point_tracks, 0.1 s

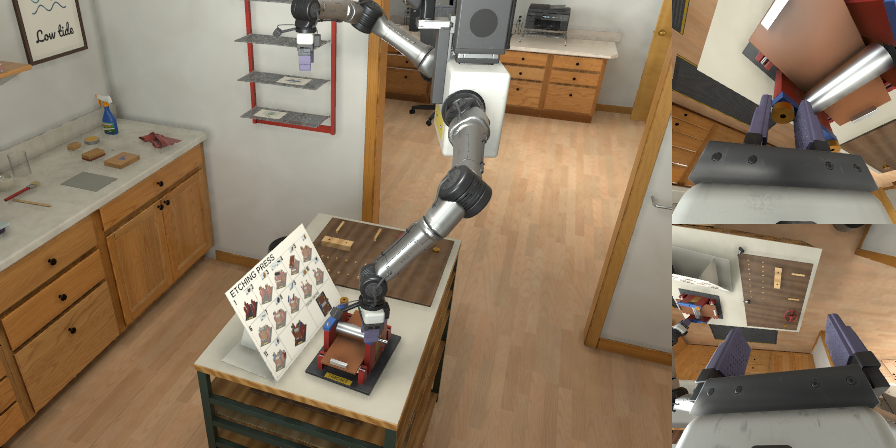R -100 -547 1921, -1 86 50, 5 -50 86, 94. L 92 299 1553, -2 86 50, -15 -50 85, 30. Base. Camera 1195, 1 -86 -50
0: (305.0, 25.1, 1.861)
1: (303.9, 66.3, 1.872)
2: (307.2, 57.7, 1.970)
10: (371.0, 297.1, 1.492)
11: (366.8, 326.0, 1.574)
12: (370.5, 338.2, 1.531)
base: (0.000, 0.000, 0.000)

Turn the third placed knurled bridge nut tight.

0: (305.0, 25.2, 1.861)
1: (303.9, 66.4, 1.872)
2: (307.2, 57.8, 1.971)
10: (370.8, 296.9, 1.493)
11: (363.0, 327.0, 1.570)
12: (374.3, 337.2, 1.535)
